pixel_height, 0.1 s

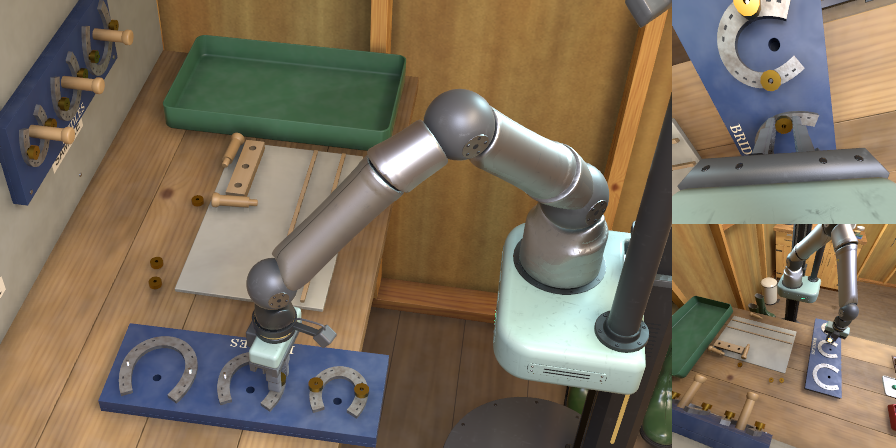R -99 1319 1023, 0 100 0, -32 0 -95, 24. Base. Camera 1373, 0 69 72, 100 0 0

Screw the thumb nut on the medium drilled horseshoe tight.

R278376054500554500477
